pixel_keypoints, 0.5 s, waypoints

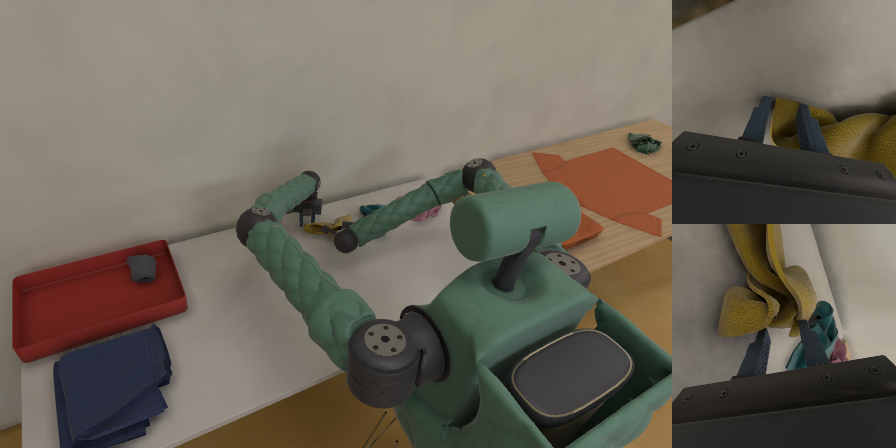R 47 34 1743, 6 -12 99, 14 -98 -12, 36. L -119 0 1806, -8 76 65, 99 10 1, 33. Base. Camera 1990, 9 -76 -65

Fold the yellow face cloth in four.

R510516503510517502512503504 L472465502475500501467499501 B500500500
